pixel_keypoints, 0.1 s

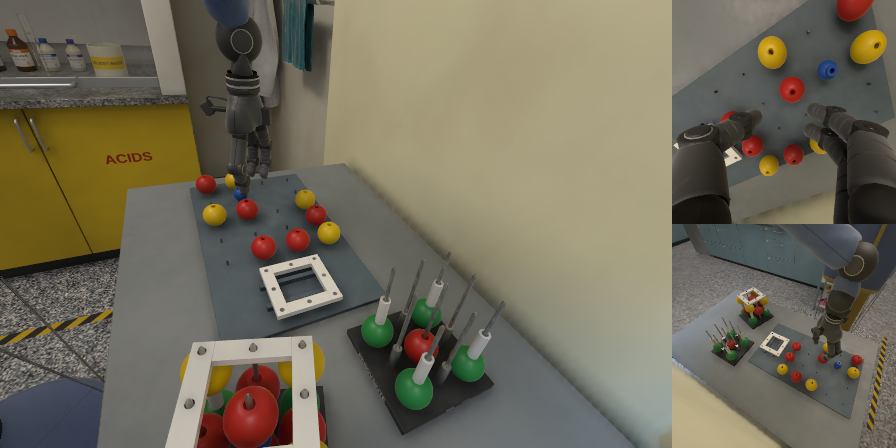R -186 -104 688, -8 81 59, 13 -57 81, 57, tips 0 -41 177, 15 39 178, -15 39 178. Base. Camera 471, 9 -81 -59

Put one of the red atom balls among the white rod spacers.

R389342559389433552403409554t500500500i500500500m500500500 B500500500
